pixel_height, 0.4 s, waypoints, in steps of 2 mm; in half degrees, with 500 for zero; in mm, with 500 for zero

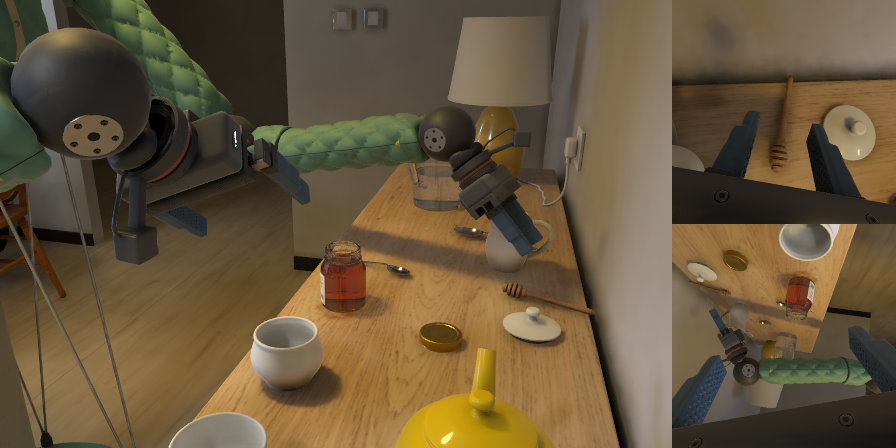R -92 176 539, 40 62 68, -91 35 21, 110. L 291 324 809, 57 73 -37, -54 0 -84, 44. Camera 1239, 0 34 94, 100 1 0

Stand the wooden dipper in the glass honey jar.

R246207532500500500500 L543264443501500501500
